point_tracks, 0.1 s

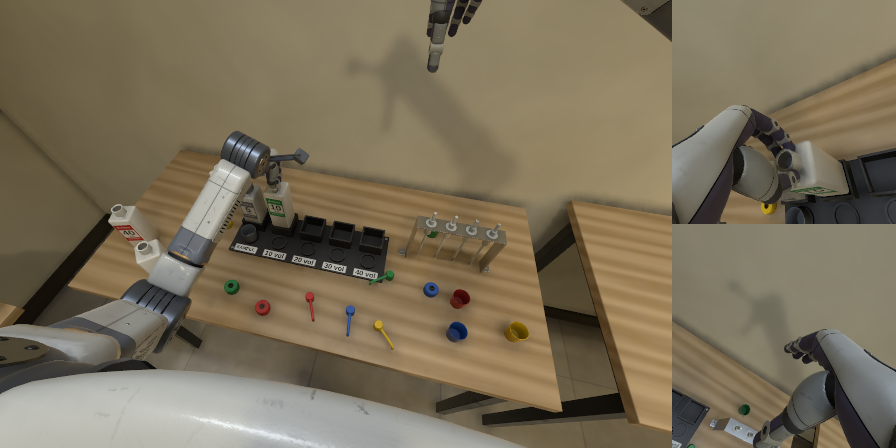R 150 -272 445, 0 59 81, 22 -79 58, 96, tips 15 -12 123, 21 106 124, 4 106 125, -13 107 122, -28 104 102. L -161 -108 776, 0 56 83, 6 83 -56, 19, tips 15 -29 124, 24 -63 125, 5 -63 125, -10 -43 56, -22 -41 51. Base. Head 12 54. Camera 773, 0 -59 -81
0: (461.1, -65.9, 0.349)
1: (432.7, 61.8, 0.412)
2: (434.5, 28.1, 0.479)
3: (0.015, -0.012, 0.123)
4: (0.021, 0.106, 0.124)
5: (0.004, 0.106, 0.125)
6: (-0.013, 0.107, 0.122)
7: (-0.028, 0.104, 0.102)
10: (265.1, 146.9, 0.676)
11: (273.5, 187.8, 0.765)
12: (274.4, 176.7, 0.787)
13: (0.015, -0.029, 0.124)
14: (0.024, -0.063, 0.125)
15: (0.005, -0.063, 0.125)
16: (-0.010, -0.043, 0.056)
17: (-0.022, -0.041, 0.051)
base: (0.000, 0.000, 0.000)
head: (0.218, 0.941)

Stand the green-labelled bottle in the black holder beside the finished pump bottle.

0: (461.2, -65.9, 0.348)
1: (432.8, 61.8, 0.412)
2: (434.6, 28.0, 0.479)
10: (266.5, 153.1, 0.691)
11: (274.8, 190.4, 0.784)
12: (275.3, 183.5, 0.797)
13: (0.018, -0.055, 0.114)
14: (0.022, -0.049, 0.120)
15: (0.005, -0.050, 0.120)
17: (-0.021, -0.041, 0.052)
